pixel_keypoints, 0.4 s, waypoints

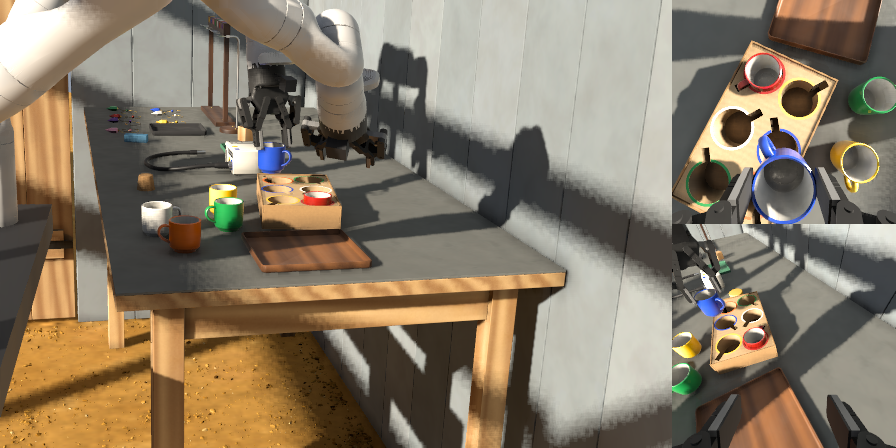R 17 -116 1544, 5 40 91, 97 18 -14, 72. L -126 -171 1841, 9 99 7, -84 11 -53, 54. Camera 502, 5 -96 -28

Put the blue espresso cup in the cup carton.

R506341500 L440293500427384504456383493
